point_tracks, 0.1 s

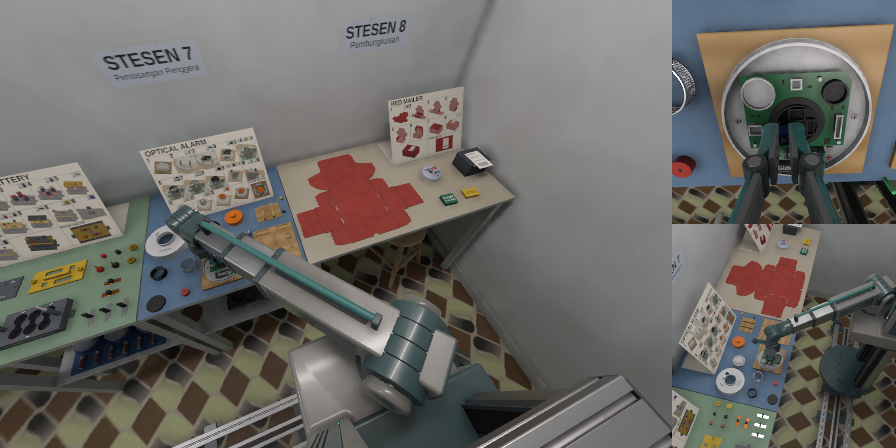R -429 127 867, 0 59 81, 94 -28 20, 8. Base. Camera 830, 0 -59 -81
0: (200.4, 240.6, 0.770)
1: (211.5, 259.5, 0.864)
2: (219.6, 257.1, 0.869)
base: (0.000, 0.000, 0.000)

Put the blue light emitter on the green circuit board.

0: (200.0, 240.9, 0.771)
1: (212.9, 259.4, 0.866)
2: (218.7, 257.6, 0.870)
